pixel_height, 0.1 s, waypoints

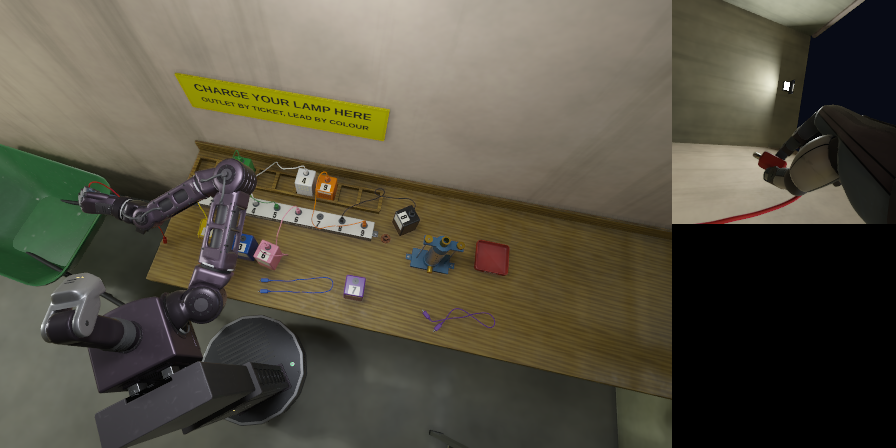R -694 911 463, -64 25 73, -73 -50 -47, 4, tips 15 27 105, 13 49 105, 6 38 53, -9 36 47, -18 35 43. Base. Camera 1387, -1 93 37, 100 1 0

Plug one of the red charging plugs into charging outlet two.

R088191476500500499496t500510497i501490497m500500500r500500500l501499501 B500500501
